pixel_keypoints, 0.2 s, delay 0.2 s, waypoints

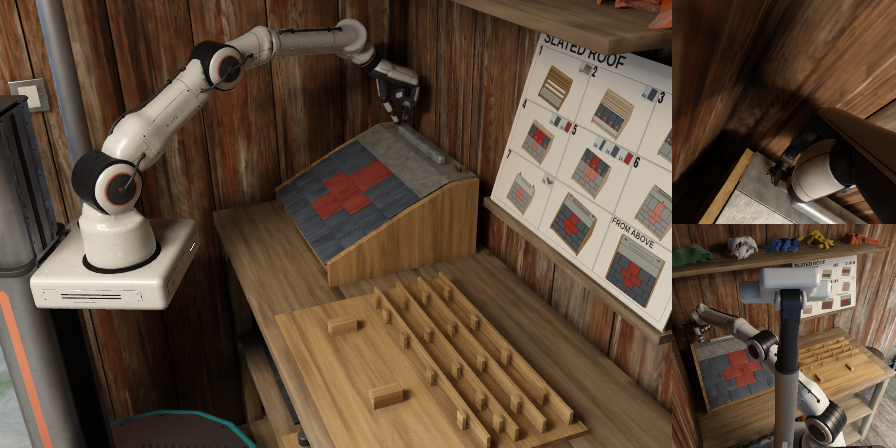R 183 -302 2058, 13 87 48, 94 -26 23, 0, tips 23 58 176, 24 76 178, 9 64 89, -14 60 79, -31 59 72. Base. Camera 928, -4 -89 -46

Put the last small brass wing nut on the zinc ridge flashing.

R560280500560342500566340500t506531486i505468484r500500500l501500500 B500500500
